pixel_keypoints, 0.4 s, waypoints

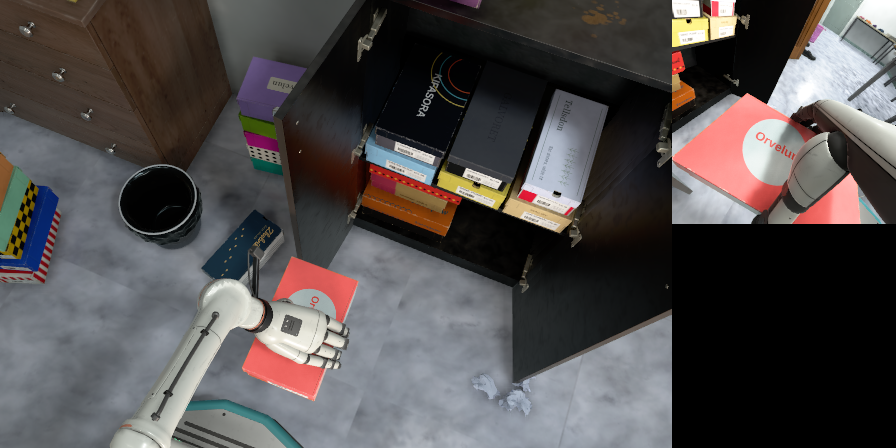R -70 221 1276, -2 24 97, 95 30 -5, 136, tips 23 -27 168, 30 157 171, 6 152 177, -18 151 172, -39 159 137. Base. Camera 1871, 0 -38 -92

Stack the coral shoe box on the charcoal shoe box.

R465635469432625472501659472t495513503i499485505m501487501r501490503 B500500500
